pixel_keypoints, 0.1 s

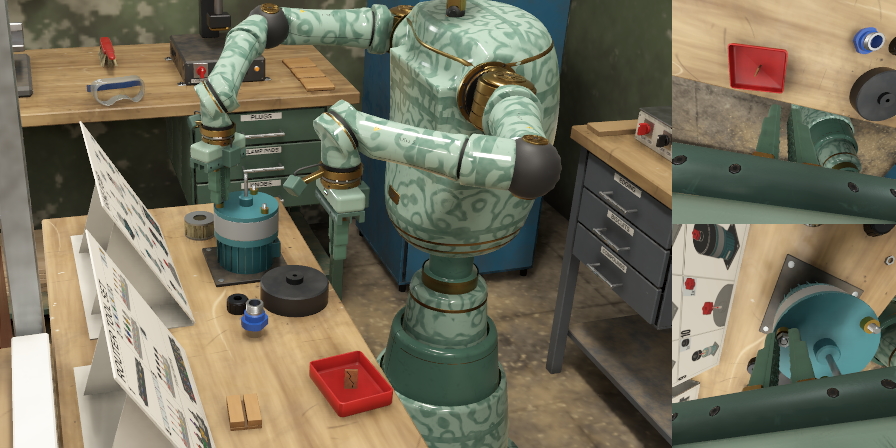R -233 -57 1922, -3 89 45, 60 -34 72, 12. L 3 42 1572, -3 89 45, -32 -43 84, 10. Base. Camera 979, 4 -89 -45

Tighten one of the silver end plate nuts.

R382373500380459502387455498 L503437500497529501504544499 B500500500
